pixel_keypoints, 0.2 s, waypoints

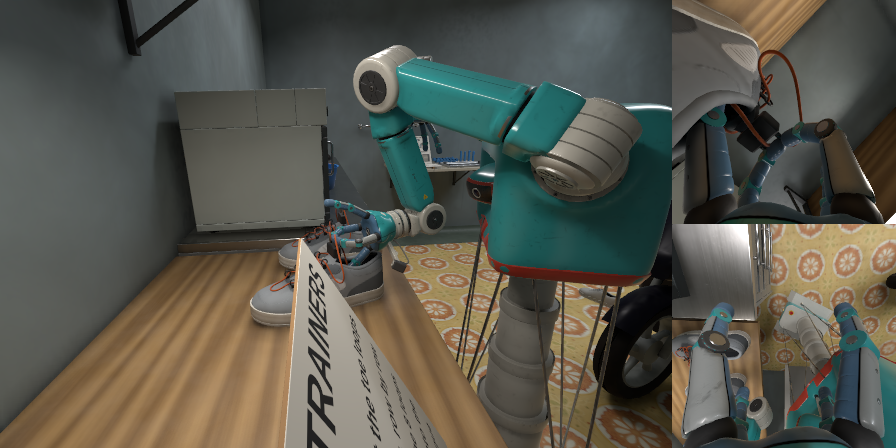R 233 -220 961, 2 96 29, 78 17 -61, 126, tips 0 -73 123, 73 0 123, 0 73 123, -73 0 123. L -4 33 635, -92 23 -33, 38 27 -88, 0, tips 0 6 111, 76 0 122, 0 -7 111, -76 0 122. Base. Camera 364, -3 -95 -30

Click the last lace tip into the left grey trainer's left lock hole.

R580323499556386499601388499t500500500i500500500m500500500r501500500 L549502499498528498494523498t500484484i500500500m500524474r499500499 B501500500
